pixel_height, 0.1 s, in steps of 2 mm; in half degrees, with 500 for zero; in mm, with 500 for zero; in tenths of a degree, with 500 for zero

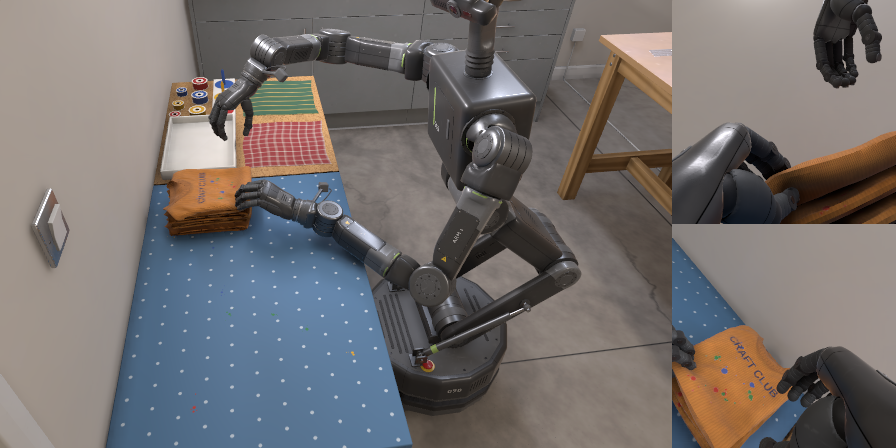R -251 722 1174, -7 99 -15, -82 -14 -55, 46, tips 15 16 124, 21 77 125, 4 77 125, -13 78 122, -28 80 109. L -218 830 1034, -88 41 24, 44 90 5, 3, tips 17 -41 123, 21 -59 125, 4 -59 124, -13 -55 122, -27 -56 109. Base. Camera 1714, 1 66 75, 100 -2 0

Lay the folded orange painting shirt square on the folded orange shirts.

R234132496500500500501t500500500r500500500l500500500 L242197444500500500501t499505501i500499500m500498501r501493500l500493500 B500500500
